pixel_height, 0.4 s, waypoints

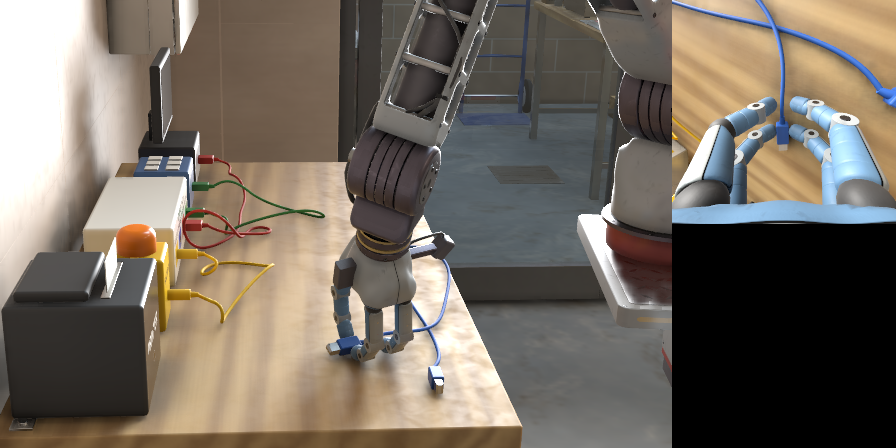R 44 517 1098, -7 92 38, 43 38 -82, 14, tips 19 -15 147, 18 15 146, -18 13 146, -18 -17 147. Base. Camera 536, 0 32 95, 100 -1 0

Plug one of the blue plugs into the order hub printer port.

R364339012465499485495t500502500i500498500m500500501r500504499 B500500500
